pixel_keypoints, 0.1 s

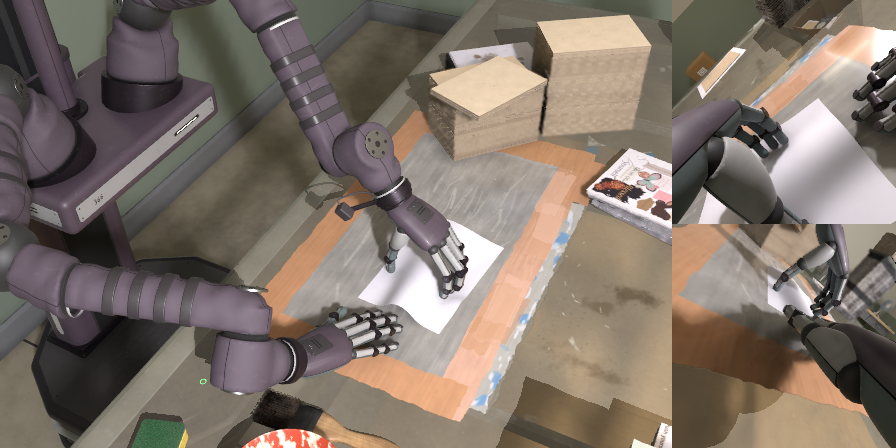R -2 242 1220, 25 60 76, 72 -64 27, 32, tips 61 118 83, 27 160 110, 4 171 116, -19 161 111, -41 133 100. L 140 92 1300, 7 75 66, -81 -34 48, 93, tips 15 13 140, 21 -94 140, 4 -97 140, -12 -91 136, -27 -93 120. Camera 1748, -6 -75 -66

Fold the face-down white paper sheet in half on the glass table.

R481660513490730513511700512t500500500i500500500m500499500r500500500l499503496 L581503502554564501608599503t501498501i500500500m500501500r500501500l500500500
